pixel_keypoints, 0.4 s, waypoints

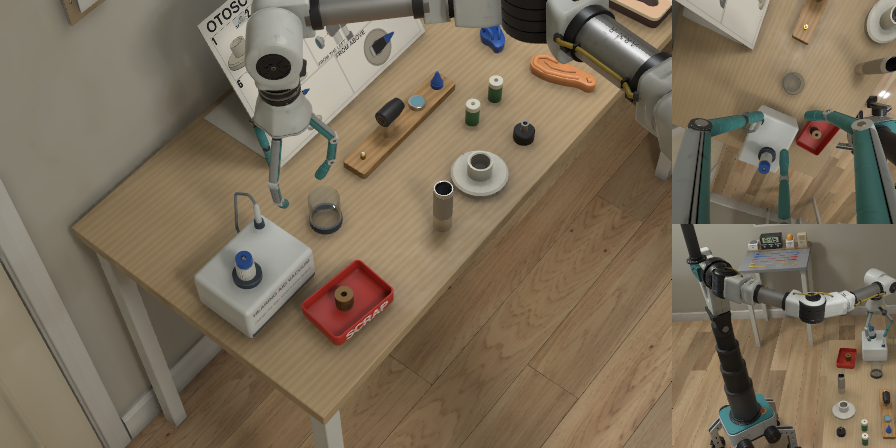R -68 -68 1738, 5 58 81, 70 56 -45, 71, tips 0 -42 199, 37 21 199, -36 21 199. Base. Camera 2350, -6 -57 -82

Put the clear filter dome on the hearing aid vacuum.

R479353547455424534514423554t500500500i500500500m500500500 B501500500
